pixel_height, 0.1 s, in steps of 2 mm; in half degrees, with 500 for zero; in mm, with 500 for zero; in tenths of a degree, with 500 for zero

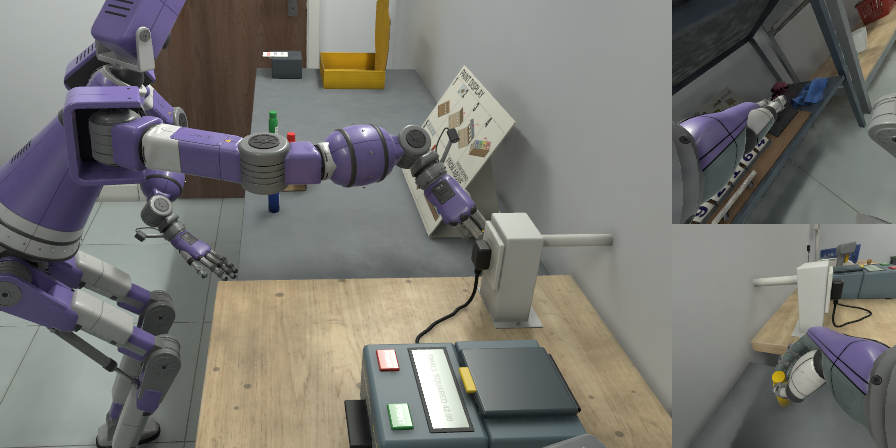R 308 634 1160, 64 77 8, 12 0 -99, 14, tips 15 31 124, 24 61 126, 6 59 125, -10 40 61. L -334 1012 1538, 19 98 -10, -87 22 44, 29, tips 56 -104 74, 27 -143 97, 4 -153 102, -18 -145 98. Base. Camera 1566, 1 47 88, 100 -3 0

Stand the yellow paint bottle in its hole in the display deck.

R483231467500500500486t501509497i499493498m500497498r500500498 L200280277500500500501t500500500i500500500m500500500r500500500 B500500500
